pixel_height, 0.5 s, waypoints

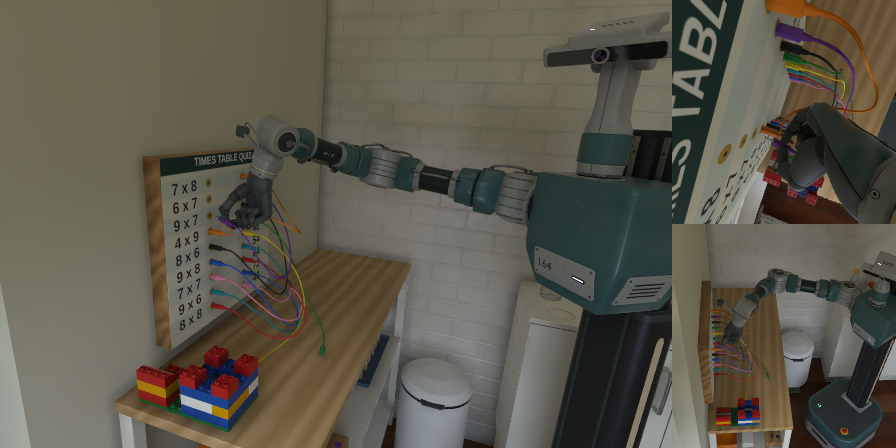R -227 228 799, -64 63 -44, 24 71 67, 0, tips 18 35 106, 19 55 108, 6 45 63, -10 43 56, -22 42 51. Base. Camera 511, 1 26 97, 100 -5 0

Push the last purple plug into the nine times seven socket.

R224224283500500500500t500504498i501495497m500500502r500499501l500500502 B500500500
